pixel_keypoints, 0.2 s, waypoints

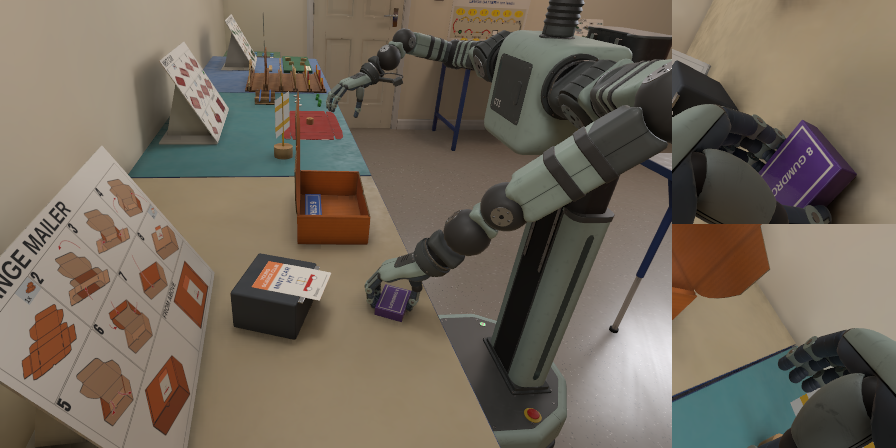R 25 -326 1254, -30 89 34, -83 -7 -56, 70, tips 12 -2 104, 18 80 105, 3 81 105, -11 81 103. L 105 139 781, -4 87 50, 93 22 -30, 45, tips 14 -13 104, 17 -70 105, 3 -70 105, -10 -70 102. Base. Camera 1318, 4 -87 -50

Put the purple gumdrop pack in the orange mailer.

R521268499519334498496326502t500501500i500500500m500500500r500499500 L568496471574591476546580471t500481496i500512498m500507499r500502500 B500500500
